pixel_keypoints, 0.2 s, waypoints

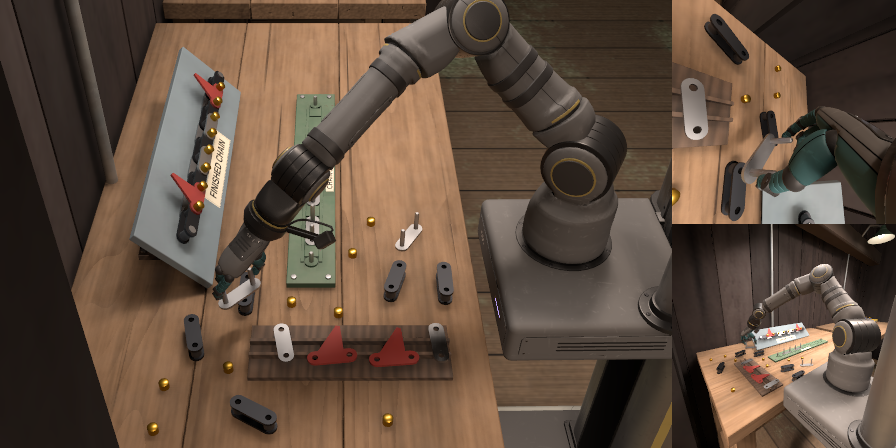R -146 87 1228, -15 47 87, -74 52 -41, 37, tips 13 5 104, 12 72 105, 5 37 56. Base. Camera 984, 0 -74 -67

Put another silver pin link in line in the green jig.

R406491535427535529402551542t500506500i500493500m500500500 B500500500
